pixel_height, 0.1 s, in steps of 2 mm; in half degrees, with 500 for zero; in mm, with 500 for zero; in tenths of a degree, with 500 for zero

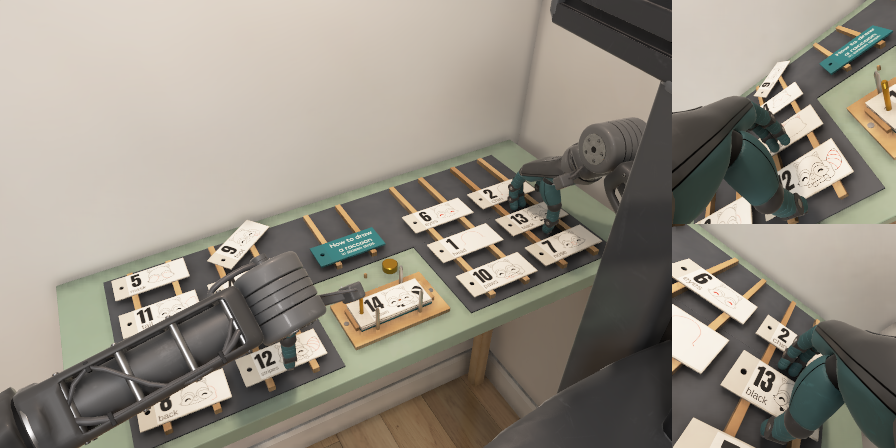R 309 629 767, -1 100 2, -42 -2 91, 61, tips 15 9 125, 24 85 126, 7 85 125, -10 40 66. L -114 596 485, -1 100 2, 43 2 -90, 62, tips 15 -8 125, 24 -85 126, 7 -85 126, -10 -40 66. Base. Camera 1469, -4 63 77, 100 6 0

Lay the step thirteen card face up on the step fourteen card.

R531214420500500500498t500503500i500498500m500497500r500500500 L277338436500500500501t500501500i500500500m500500500r500500500 B500500500
